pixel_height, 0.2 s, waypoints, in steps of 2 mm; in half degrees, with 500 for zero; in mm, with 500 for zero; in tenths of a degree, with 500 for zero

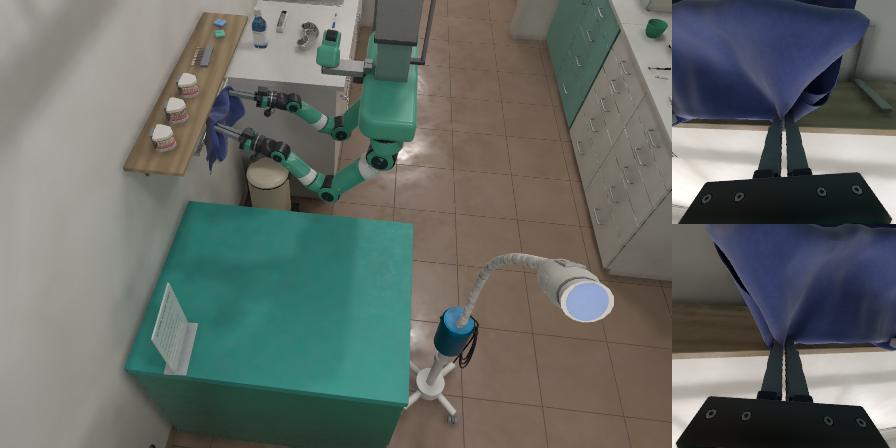R -383 1239 1592, -97 -24 -4, 5 0 -100, 3. L -407 1239 1386, -94 -23 27, -27 0 -96, 5. Base. Camera 2534, 1 79 61, 100 -2 0

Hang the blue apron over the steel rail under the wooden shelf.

R231091648500500499497 L217126648500500500501 B558356499
